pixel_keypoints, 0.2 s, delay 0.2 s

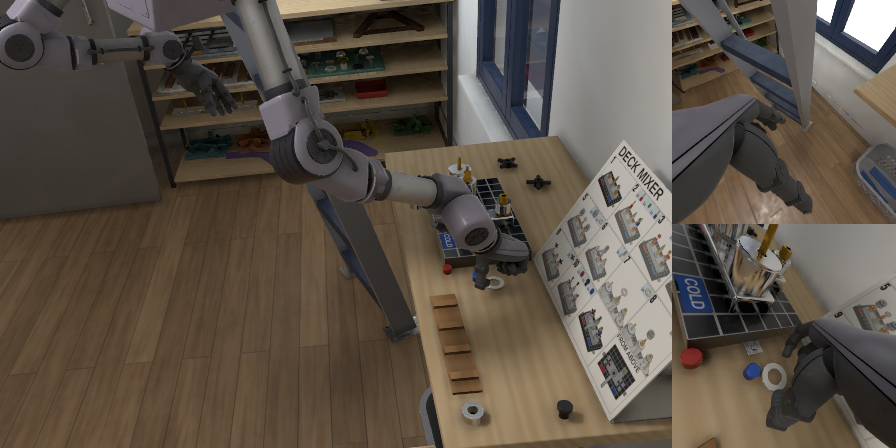R 320 110 1313, 10 83 55, 77 -42 49, 29, tips 15 16 109, 24 77 110, 5 43 74, -11 40 66, -27 37 60. L -282 -285 1639, 47 87 13, -23 26 -94, 96, tips 15 12 123, 26 -105 124, 5 -106 125, -16 -106 122, -40 -102 103. Base. Camera 867, -10 -83 -56

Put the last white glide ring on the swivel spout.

R661515506649598505666578507t500499500i500500500m500500500r500500500l500500500 L363263500 B500500500
